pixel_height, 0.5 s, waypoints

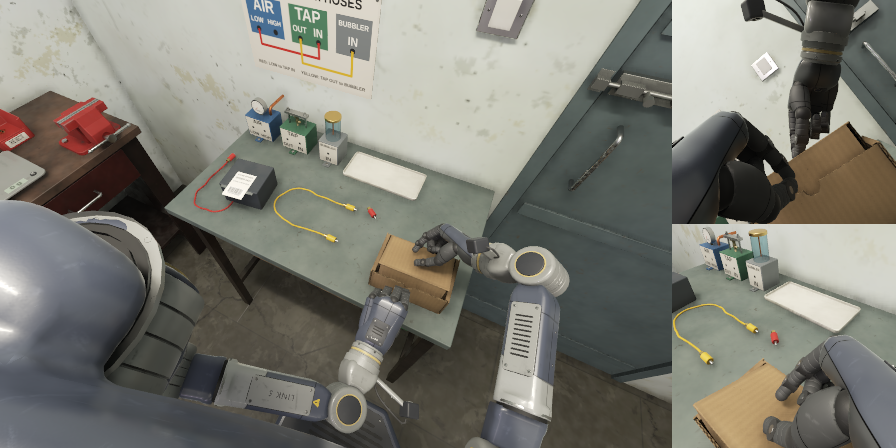R 184 590 331, -63 78 2, 3 0 100, 9, tips 16 29 125, 16 62 125, 7 44 75, -10 41 66, -22 39 59. L 138 607 241, 40 54 74, -26 84 -48, 0, tips 16 -44 122, 17 -55 124, 6 -44 66, -10 -41 59, -21 -41 54. Base. Head 26 55. Camera 706, 0 82 57, 100 0 0

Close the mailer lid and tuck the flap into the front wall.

R415260087500500500502t498497500i500500501m500500500l500500500 L401296097500500500500t500505501i499496502m500500499r500499499l501500499 B500500500
